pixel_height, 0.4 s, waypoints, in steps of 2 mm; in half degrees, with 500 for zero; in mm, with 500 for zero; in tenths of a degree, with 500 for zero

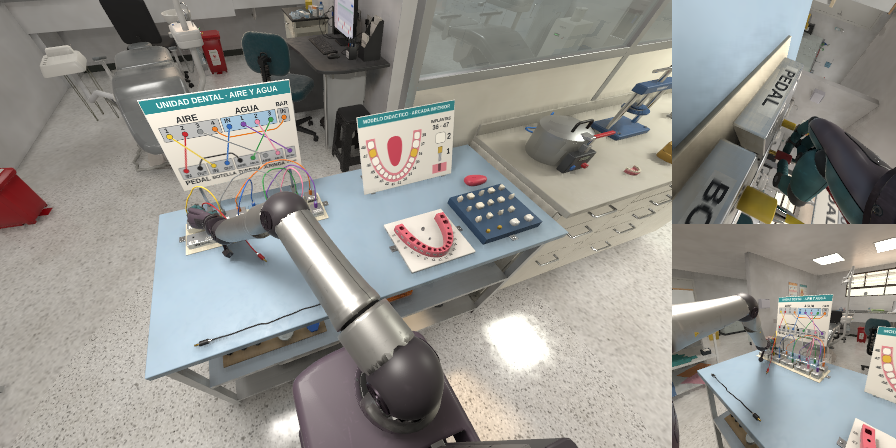R -473 731 664, -14 36 92, -99 3 -17, 1, tips 18 35 106, 18 58 108, 7 45 62, -11 43 55, -22 42 51. Base. Camera 1605, 0 77 64, 100 0 0

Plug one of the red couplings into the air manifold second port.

R208212432500500500499t502516491i503486491m500500501r501500500l501499501 B500500500
